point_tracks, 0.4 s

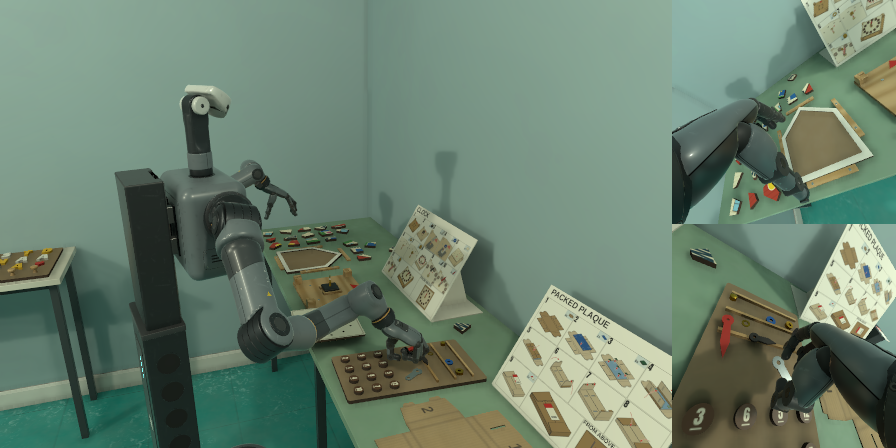R 190 369 1364, 3 94 33, 98 3 -19, 16, tips 17 23 107, 26 69 109, 6 43 74, -13 40 67. L -224 -39 2059, 3 95 31, -91 15 -38, 96, tips 17 13 122, 29 -106 123, 6 -107 125, -18 -107 121. Base. Camera 830, -2 -95 -32
0: (406.6, 321.1, 1.325)
1: (399.1, 359.9, 1.368)
2: (412.8, 361.0, 1.361)
3: (0.017, 0.023, 0.107)
4: (0.026, 0.069, 0.109)
5: (0.006, 0.043, 0.074)
6: (-0.013, 0.040, 0.067)
10: (277.8, 184.6, 2.021)
11: (265.9, 215.5, 2.037)
12: (293.1, 211.4, 2.081)
13: (0.017, 0.013, 0.122)
14: (0.029, -0.106, 0.123)
15: (0.006, -0.107, 0.125)
16: (-0.018, -0.107, 0.121)
base: (0.000, 0.000, 0.000)

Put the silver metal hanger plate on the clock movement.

0: (411.2, 327.9, 1.314)
1: (404.0, 366.1, 1.360)
2: (417.1, 369.4, 1.344)
5: (0.006, 0.044, 0.074)
6: (-0.013, 0.040, 0.066)
10: (277.9, 184.5, 2.021)
11: (265.9, 215.4, 2.037)
12: (293.2, 211.3, 2.081)
